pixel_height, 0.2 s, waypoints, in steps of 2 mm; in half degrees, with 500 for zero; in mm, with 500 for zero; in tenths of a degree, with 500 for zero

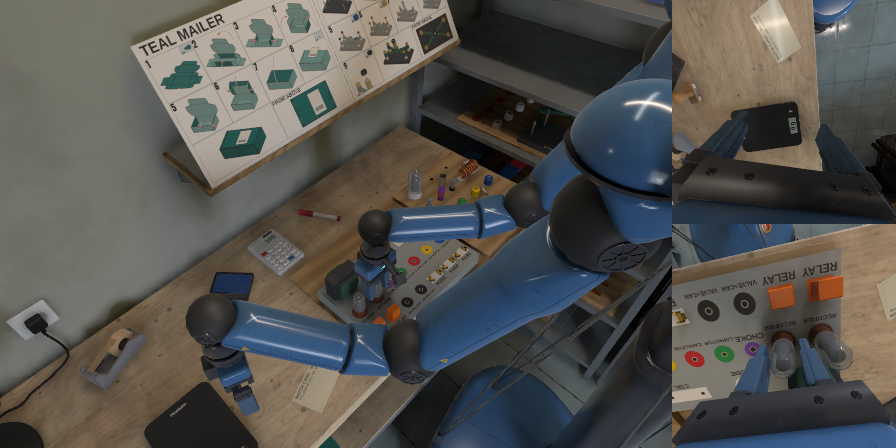R 33 971 686, 0 100 0, -72 0 -69, 41. L -231 834 387, 0 100 0, 40 0 -92, 94. Base. Camera 1880, -5 73 68, 100 7 0

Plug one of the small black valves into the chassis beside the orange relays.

R375283462 L242382523 B500500500
